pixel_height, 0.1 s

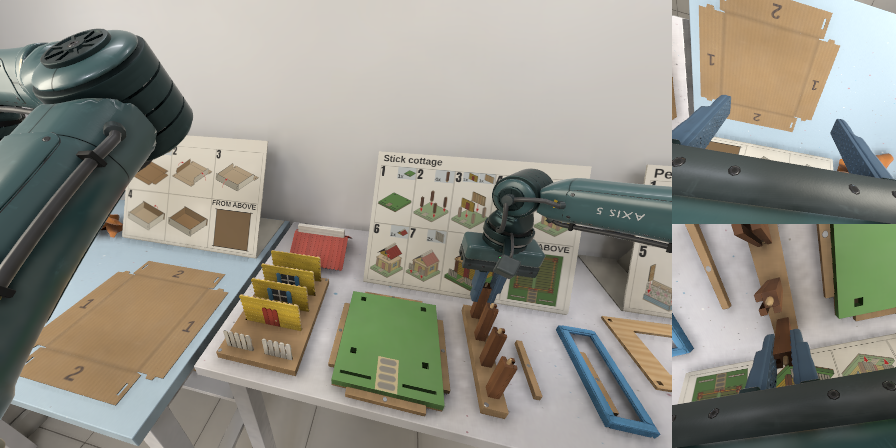R 273 386 367, 0 100 0, -97 0 23, 16. L -454 235 381, 0 100 0, -98 0 22, 110. Base. Camera 462, 0 53 85, 100 0 0

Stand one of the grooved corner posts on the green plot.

R482283101500505500493 L052221227 B500500500
